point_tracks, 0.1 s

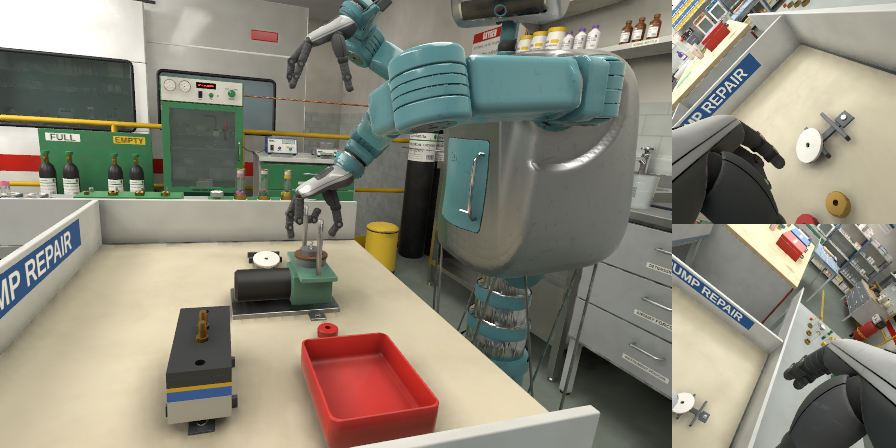R -30 -292 823, -6 97 24, -99 -3 -13, 96, tips 15 -12 123, 21 106 124, 4 106 125. L -46 16 791, -7 97 24, 96 0 28, 45, tips 15 -7 120, 15 -91 125, 6 -43 74. Base. Camera 284, 6 -97 -24
0: (323.6, 19.8, 0.794)
1: (347.8, 84.9, 0.831)
2: (292.3, 80.5, 0.815)
3: (0.015, -0.012, 0.123)
4: (0.021, 0.106, 0.124)
5: (0.004, 0.106, 0.125)
10: (315.1, 171.0, 0.763)
11: (327.5, 230.9, 0.800)
12: (295.8, 231.2, 0.782)
13: (0.015, -0.007, 0.120)
14: (0.015, -0.091, 0.125)
15: (0.006, -0.043, 0.074)
base: (0.000, 0.000, 0.000)

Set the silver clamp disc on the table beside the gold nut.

0: (323.6, 19.7, 0.794)
1: (347.8, 84.8, 0.831)
2: (292.3, 80.4, 0.815)
10: (315.3, 157.1, 0.740)
11: (324.4, 219.4, 0.776)
12: (299.2, 219.5, 0.761)
13: (0.016, -0.018, 0.107)
14: (0.016, -0.079, 0.109)
15: (0.006, -0.044, 0.074)
